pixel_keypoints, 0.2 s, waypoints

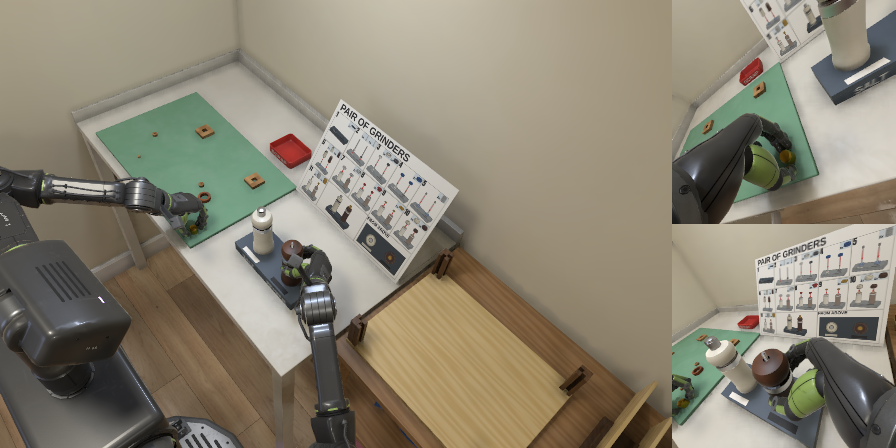R -100 89 1213, -65 -5 76, 65 -56 52, 41, tips 15 18 124, 24 73 125, 5 73 125, -10 43 56, -22 42 51. L -381 12 1354, -7 64 77, -65 56 -52, 25, tips 15 -27 124, 24 -66 126, 6 -67 125, -10 -40 66, -21 -39 59. Base. Camera 1113, 7 -63 -78

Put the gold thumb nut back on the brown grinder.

R489563500451562503464546497t503532491i498485497m500484495r501499501l501499501 L350460500353510502362500497t500494500i500509500m500506500r500500500l500500500 B501500500
